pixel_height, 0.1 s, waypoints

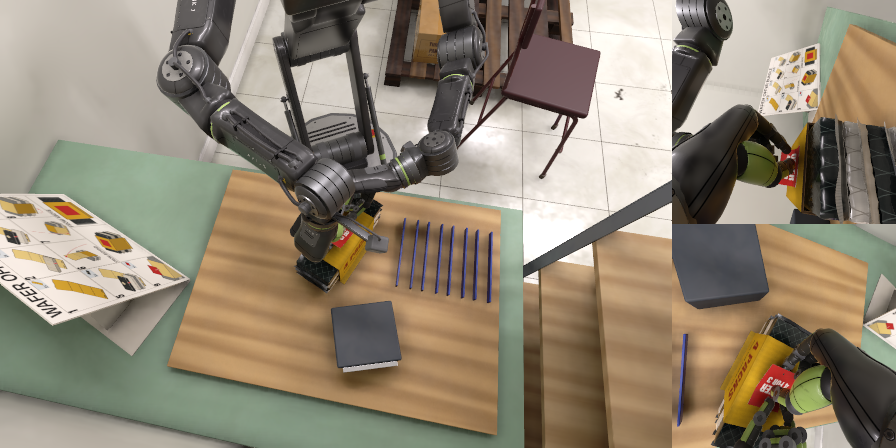R -18 652 237, 30 85 44, -59 53 -61, 5, tips 15 32 124, 16 62 124, 6 43 73, -10 41 63, -21 40 58. L -7 659 279, -44 63 -64, 89 39 -24, 0, tips 14 -37 124, 16 -58 126, 6 -44 75, -10 -40 66, -21 -39 59. Base. Camera 797, -2 93 37, 100 2 0

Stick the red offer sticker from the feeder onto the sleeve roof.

R333237145500500500501t500499500i499504500m500500501r500500502l500499501 L340218133501500499508t506508502i500500500m500500500r500500500l500500500 B500500500
